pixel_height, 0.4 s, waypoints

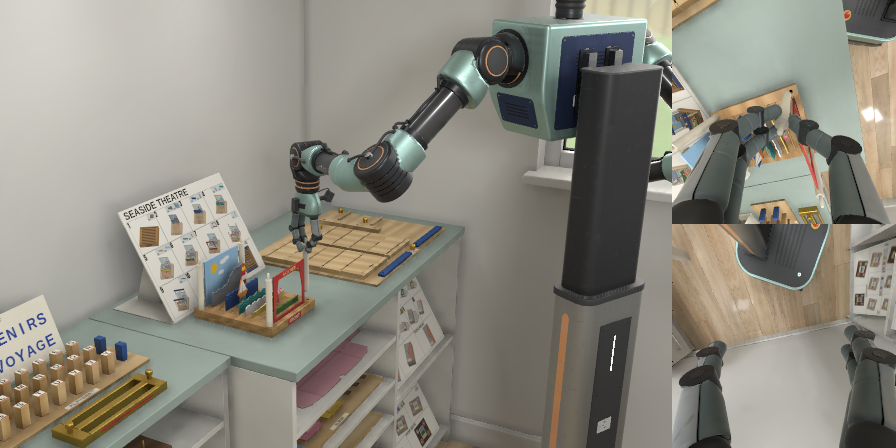R 709 812 2056, 0 100 0, -79 0 61, 126, tips 0 -75 146, 12 74 147, -12 74 147. L -72 712 1928, -3 100 6, 62 7 -78, 3, tips 0 12 144, 12 -10 146, -12 -6 146. Base. Camera 882, 0 32 95, 100 0 0

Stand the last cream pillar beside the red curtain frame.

R599264070t500500500i500500500m500500500 L308247165499504500497t500492497i500508497m500504498 B500500500
